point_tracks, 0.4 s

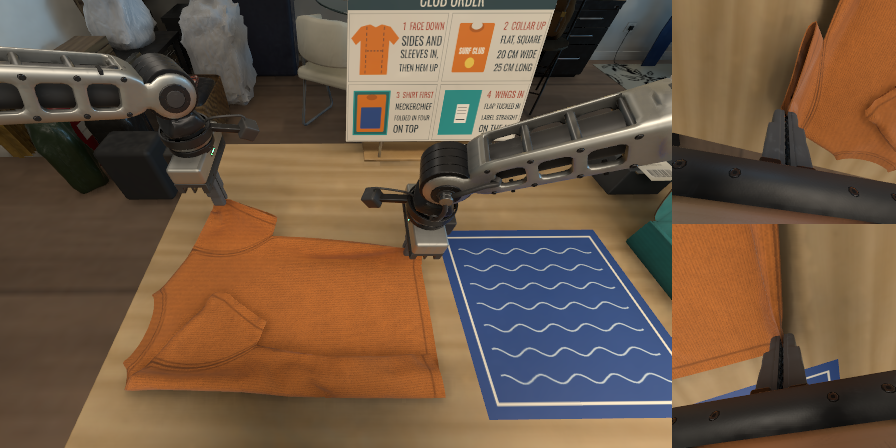R 135 44 544, 0 50 86, 0 -86 50, 2. L -211 -49 535, 0 57 82, 0 82 -57, 2. Base. Head 0 50. Camera 1296, 0 -64 -77
0: (426.0, 211.5, 0.440)
1: (409.5, 252.3, 0.538)
2: (408.0, 241.3, 0.550)
10: (192.0, 143.2, 0.437)
11: (216.9, 200.6, 0.529)
12: (219.6, 191.4, 0.542)
base: (0.000, 0.000, 0.000)
head: (0.001, 0.873)

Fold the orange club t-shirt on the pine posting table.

0: (430.7, 221.9, 0.422)
1: (411.7, 255.9, 0.526)
2: (410.5, 245.4, 0.535)
10: (177.3, 150.6, 0.397)
11: (207.8, 209.0, 0.492)
12: (210.5, 199.5, 0.503)
head: (0.001, 0.876)
